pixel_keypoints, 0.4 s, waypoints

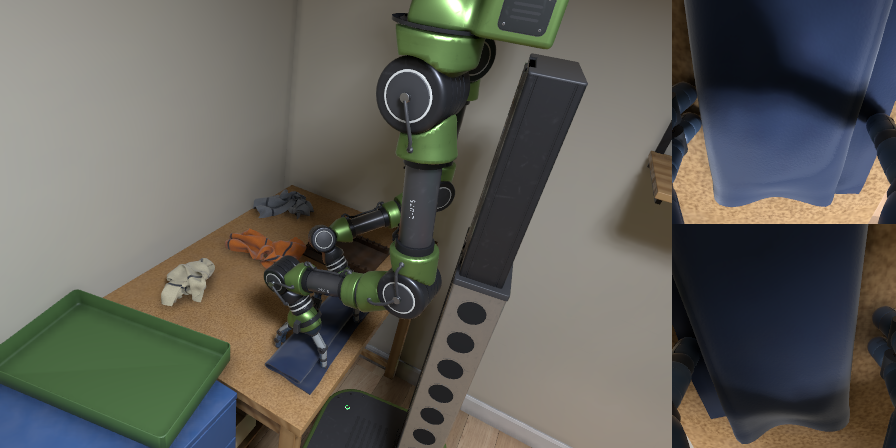R 0 254 1345, -10 85 51, -87 -33 38, 120, tips 0 -69 145, 12 68 147, -12 68 147. L -91 337 1188, -11 85 52, 87 34 -37, 120, tips 0 69 146, 12 -68 147, -12 -67 147. Base. Camera 939, 13 -84 -52

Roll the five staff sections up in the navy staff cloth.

R502576501514634506484614495t500521500i500480500m500480500 L466637501480700506448675495t500479500i500521500m500521500 B500500500
